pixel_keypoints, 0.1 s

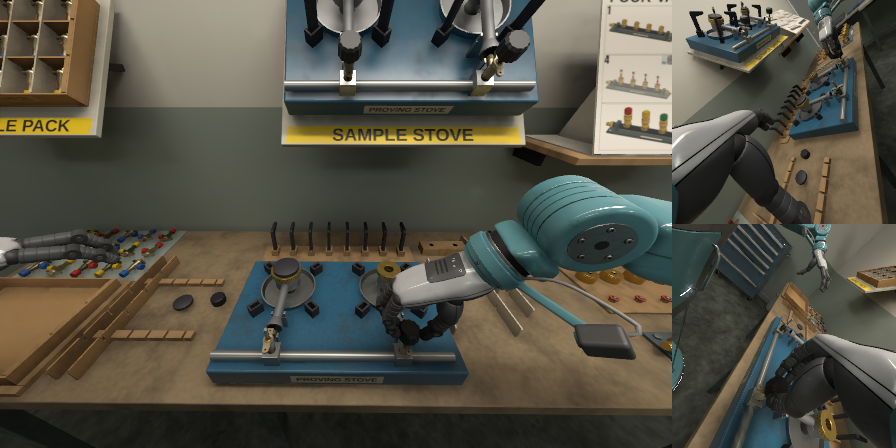R 105 150 320, -3 81 58, -98 -14 15, 25, tips 15 26 124, 21 66 125, 3 65 126. L -384 105 303, 19 71 67, -72 57 -40, 96, tips 16 36 106, 21 -130 107, 4 -130 108. Base. Head 0 33. Camera 438, 0 -84 -54

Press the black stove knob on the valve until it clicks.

R595569501583658504561652497t500502500i500499500m500498500 L117511506163650504268563501t500492507i500509507m500508507 B500500500 E499500
